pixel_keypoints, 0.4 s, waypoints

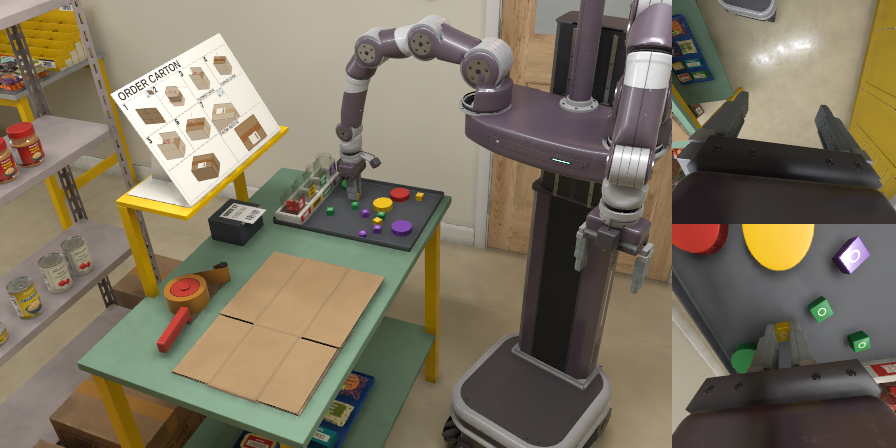R 58 -94 2031, 9 83 55, -44 53 -72, 20. L 499 90 1192, 8 83 56, 72 34 -61, 94. Base. Camera 1080, -8 -83 -56

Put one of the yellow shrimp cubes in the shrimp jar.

R514394494518443491515447498 L780490500800590500740554500 B500500500
